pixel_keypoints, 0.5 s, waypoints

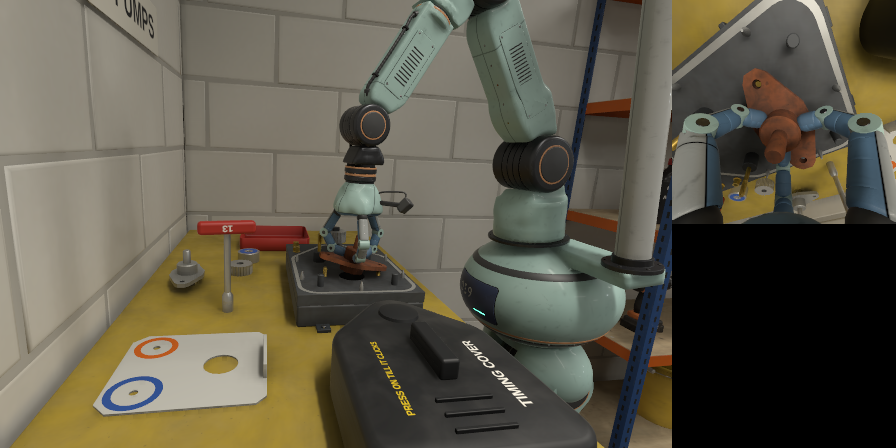R 34 67 735, -7 98 21, -76 8 -65, 36, tips 0 -29 136, 22 11 132, -22 11 132. Base. Camera 1161, 5 -98 -21

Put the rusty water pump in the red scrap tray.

R521446495525536489509540502t500523482i473486477m528485476 B500500500
